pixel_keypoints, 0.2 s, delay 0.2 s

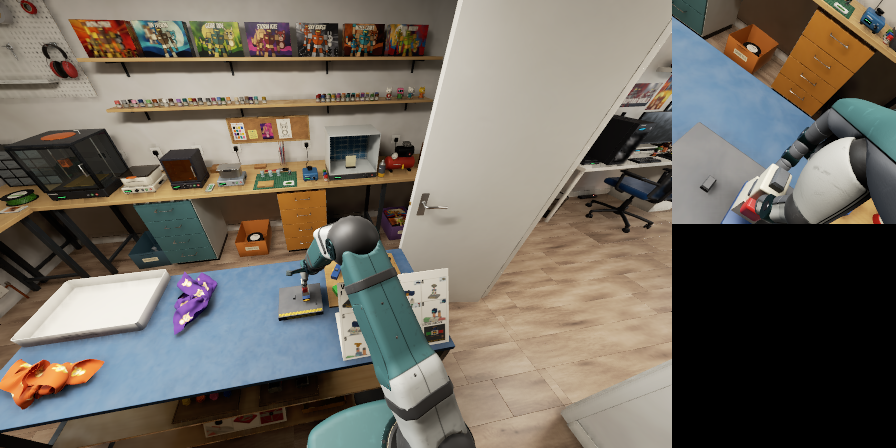R -135 240 943, -15 85 50, -18 -52 84, 12, tips 15 27 124, 15 64 125, 7 44 67. Base. Head -9 38. Camera 1708, 0 -79 -62

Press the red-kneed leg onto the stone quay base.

R470551504468586509467582498t501505499i500495499m500500501 B500500500
